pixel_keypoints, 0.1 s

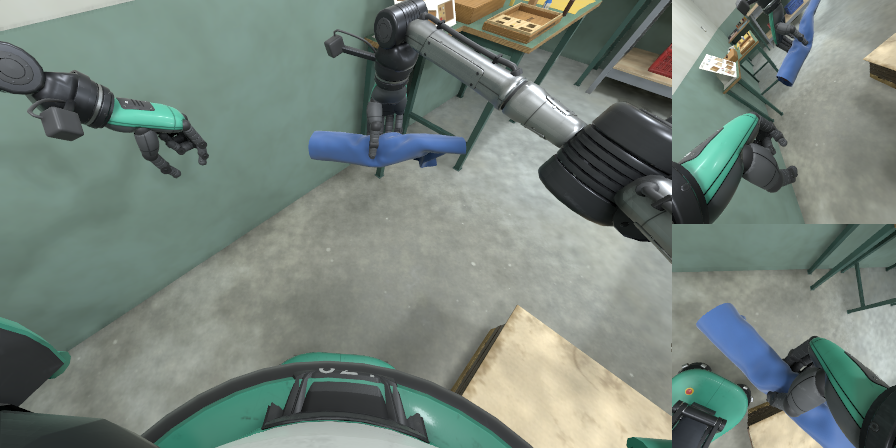R 82 -160 551, -4 93 37, 8 -37 93, 23, tips 19 19 125, 21 61 127, 4 53 126, -13 53 121, -28 51 109. L -275 -110 473, 1 56 83, -76 54 -36, 20, tips 15 -22 124, 16 -72 125, 6 -43 74, -10 -41 66, -21 -39 60. Base. Head 4 52. Camera 526, -1 -55 -83

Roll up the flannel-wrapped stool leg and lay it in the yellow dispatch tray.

R542296499537390512536388487t497522495i499485495m500494497r500499500l501498499 L312320500344417502362404498t500500500i500500500m500500500r500500500l501500499 B507500493
